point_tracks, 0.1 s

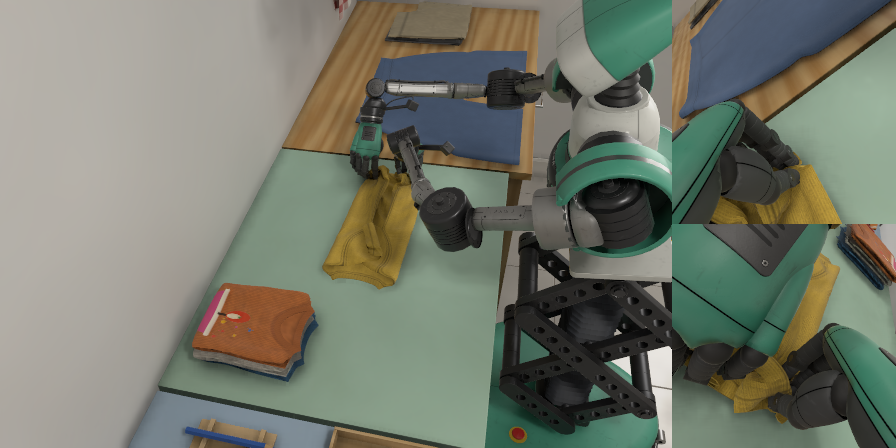R 98 -133 1663, 4 73 69, -24 68 -70, 0, tips 15 36 125, 23 50 125, 2 48 126, -13 47 122, -27 49 110. L 207 -123 1648, 6 72 69, -25 68 -69, 0, tips 14 -36 125, 20 -50 126, 4 -50 125, -13 -48 122, -27 -49 109. Base. Camera 1067, -6 -73 -68
0: (371.8, 136.0, 1.580)
1: (372.7, 170.7, 1.670)
2: (371.2, 175.3, 1.656)
3: (0.015, 0.036, 0.125)
4: (0.023, 0.050, 0.125)
5: (0.002, 0.048, 0.126)
6: (-0.013, 0.047, 0.122)
7: (-0.027, 0.049, 0.110)
10: (415.0, 139.2, 1.565)
11: (412.9, 178.7, 1.641)
12: (414.1, 173.9, 1.655)
13: (0.014, -0.036, 0.125)
14: (0.020, -0.050, 0.126)
15: (0.004, -0.050, 0.125)
16: (-0.013, -0.048, 0.122)
17: (-0.027, -0.049, 0.109)
base: (0.000, 0.000, 0.000)

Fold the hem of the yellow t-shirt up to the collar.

0: (371.3, 135.5, 1.580)
1: (372.5, 170.3, 1.669)
2: (370.9, 175.0, 1.655)
3: (0.019, 0.069, 0.110)
4: (0.019, 0.035, 0.118)
5: (0.005, 0.038, 0.121)
7: (-0.027, 0.050, 0.110)
10: (414.7, 139.3, 1.565)
11: (412.8, 178.8, 1.640)
12: (414.0, 174.1, 1.654)
13: (0.019, -0.069, 0.110)
14: (0.019, -0.032, 0.117)
15: (0.005, -0.042, 0.121)
16: (-0.013, -0.047, 0.122)
